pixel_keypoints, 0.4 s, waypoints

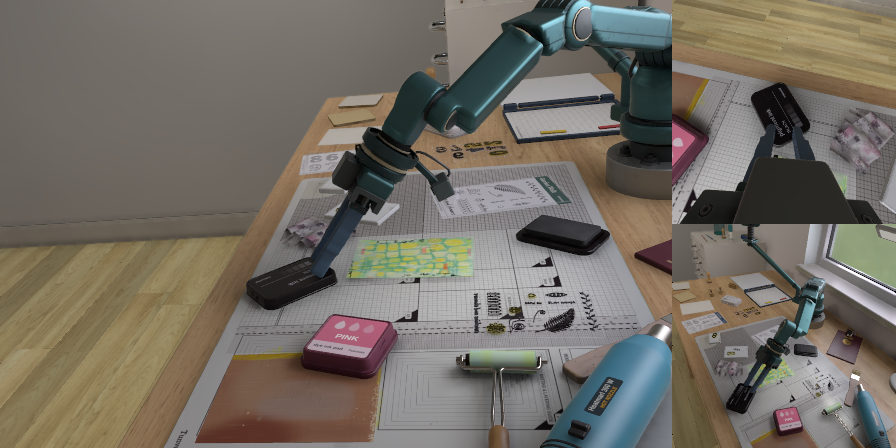R -18 44 846, -49 80 35, -1 -40 92, 25. Camera 412, -12 -91 -40

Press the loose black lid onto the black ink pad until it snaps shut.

R543444470484567486492539490
